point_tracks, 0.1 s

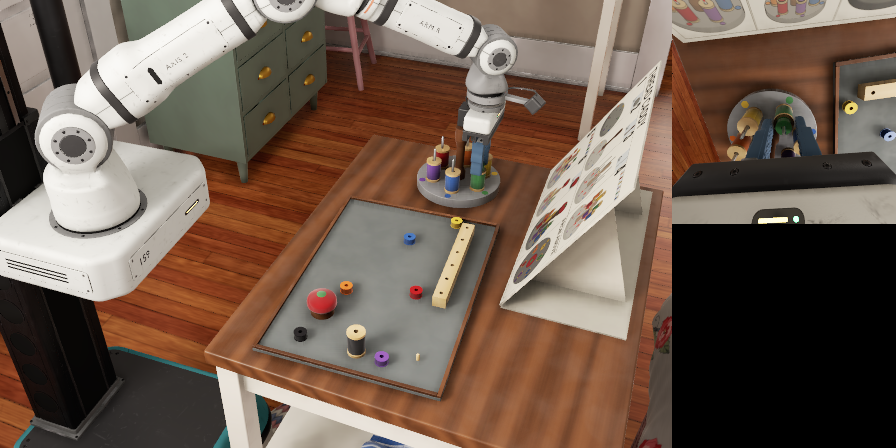R 267 -113 1376, 2 80 60, -42 55 -72, 29. Base. Camera 1595, -3 -80 -60
0: (484.8, 104.4, 1.304)
1: (482.2, 155.7, 1.394)
2: (474.9, 168.9, 1.358)
base: (0.000, 0.000, 0.000)

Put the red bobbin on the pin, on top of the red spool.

0: (485.5, 98.3, 1.297)
1: (482.8, 150.3, 1.387)
2: (475.4, 163.3, 1.351)
base: (0.000, 0.000, 0.001)
